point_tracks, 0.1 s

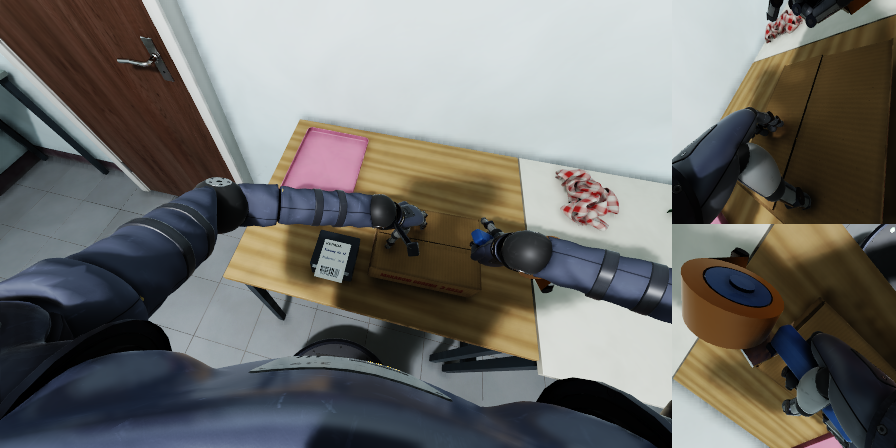R 385 20 657, 23 -58 78, 4 81 59, 0, tips -8 19 123, 19 32 84, 6 29 78, -8 24 74, -19 27 72. L 195 31 752, 4 48 87, -86 46 -22, 96, tips 16 12 123, 21 -106 124, 4 -107 125, -13 -107 121, -28 -104 102. Base. Head 7 60. Camera 757, 0 -50 -87
0: (503.7, 265.5, 0.563)
1: (491.9, 228.0, 0.651)
2: (489.5, 234.4, 0.663)
3: (-0.008, 0.019, 0.123)
4: (0.019, 0.032, 0.084)
5: (0.006, 0.029, 0.078)
6: (-0.008, 0.024, 0.074)
7: (-0.019, 0.027, 0.072)
10: (413.5, 211.8, 0.647)
11: (387.3, 243.7, 0.739)
12: (420.3, 224.4, 0.765)
13: (0.016, 0.012, 0.123)
14: (0.021, -0.106, 0.124)
15: (0.004, -0.107, 0.125)
16: (-0.013, -0.107, 0.121)
17: (-0.028, -0.104, 0.102)
base: (0.000, 0.000, 0.000)
head: (0.121, 1.049)

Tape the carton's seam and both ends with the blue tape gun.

0: (512.8, 259.6, 0.553)
1: (500.3, 221.3, 0.638)
2: (496.3, 227.6, 0.651)
3: (-0.009, 0.024, 0.122)
4: (0.019, 0.031, 0.082)
5: (0.006, 0.028, 0.072)
6: (-0.008, 0.023, 0.066)
7: (-0.017, 0.028, 0.070)
10: (413.0, 212.4, 0.651)
11: (387.0, 244.2, 0.743)
12: (419.6, 224.9, 0.769)
13: (0.017, 0.009, 0.124)
15: (0.005, -0.106, 0.126)
